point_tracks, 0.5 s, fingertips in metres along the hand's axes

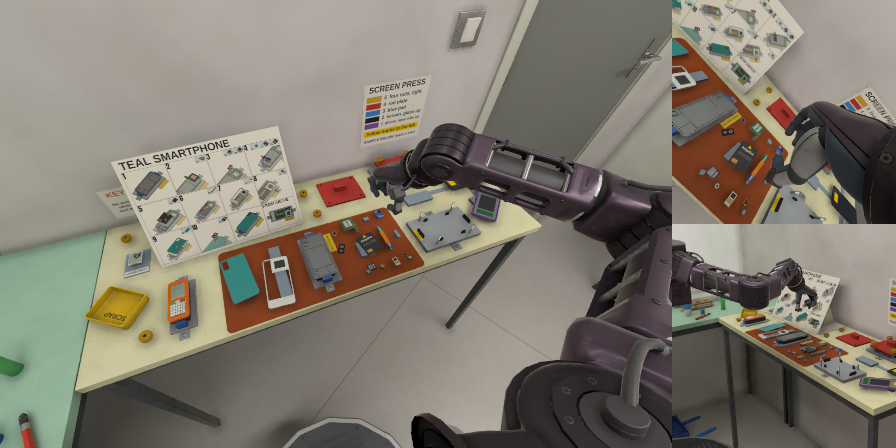R 98 -43 582, 0 66 75, -51 -65 57, 19, tips 14 17 90, 14 61 91, 5 36 61, -8 34 55, -18 32 50. Base. Head -20 49. Camera 581, 0 -66 -75
0: (390.9, 153.3, 0.492)
1: (388.2, 208.2, 0.571)
2: (376.7, 196.7, 0.593)
3 thumb: (0.014, 0.017, 0.090)
4 index: (0.014, 0.061, 0.091)
5 middle: (0.005, 0.036, 0.061)
6 ring: (-0.008, 0.034, 0.055)
7 little: (-0.018, 0.032, 0.050)
base: (0.000, 0.000, 0.000)
head: (-0.352, 0.849)

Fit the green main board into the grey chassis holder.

0: (385.5, 156.8, 0.509)
1: (382.7, 209.0, 0.589)
2: (373.3, 199.1, 0.609)
3 thumb: (0.014, 0.023, 0.089)
4 index: (0.014, 0.056, 0.090)
5 middle: (0.005, 0.037, 0.062)
7 little: (-0.018, 0.033, 0.050)
